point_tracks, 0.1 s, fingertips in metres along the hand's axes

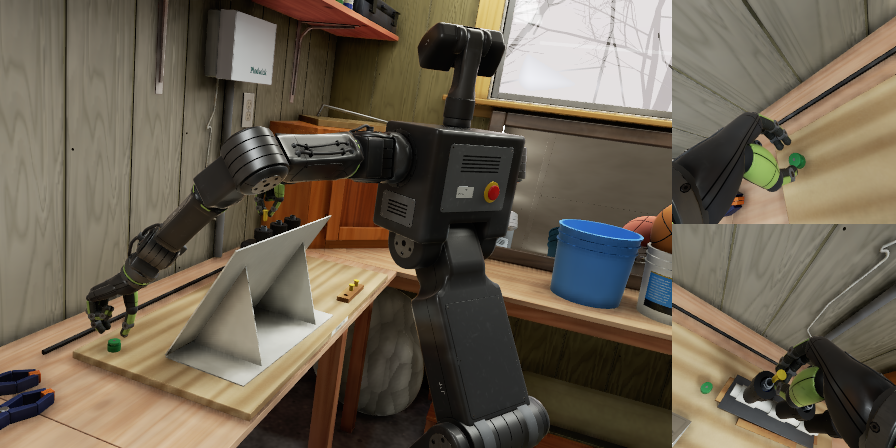R -197 -34 1531, -20 96 17, -91 -25 33, 4, tips 15 38 123, 23 62 125, 6 52 125, -10 41 61, -21 40 55. L -453 212 1090, -12 96 24, 95 18 -24, 32, tips 14 -23 124, 23 -70 126, 6 -70 125, -10 -40 66, -21 -39 60. Base. Camera 584, 12 -96 -24
0: (273.9, 170.1, 1.510)
1: (270.1, 212.1, 1.527)
2: (262.9, 210.1, 1.535)
3 thumb: (0.015, 0.038, 0.123)
4 index: (0.023, 0.062, 0.125)
5 middle: (0.006, 0.052, 0.125)
6 ring: (-0.010, 0.041, 0.061)
7 little: (-0.021, 0.040, 0.055)
10: (114.8, 271.5, 1.062)
11: (124.3, 329.6, 1.084)
12: (102.6, 323.9, 1.096)
13 thumb: (0.014, -0.023, 0.124)
14 index: (0.023, -0.070, 0.126)
15 middle: (0.006, -0.070, 0.125)
16 ring: (-0.010, -0.040, 0.066)
17 little: (-0.021, -0.039, 0.060)
base: (0.000, 0.000, 0.000)

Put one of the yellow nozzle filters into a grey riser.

0: (273.1, 174.1, 1.512)
1: (269.2, 216.0, 1.528)
2: (262.2, 214.1, 1.536)
3 thumb: (0.015, 0.039, 0.123)
5 middle: (0.006, 0.051, 0.124)
7 little: (-0.021, 0.040, 0.056)
10: (114.3, 271.9, 1.061)
11: (123.9, 330.1, 1.083)
12: (102.1, 324.4, 1.096)
13 thumb: (0.015, -0.023, 0.124)
14 index: (0.023, -0.071, 0.126)
15 middle: (0.006, -0.071, 0.125)
17 little: (-0.020, -0.039, 0.059)
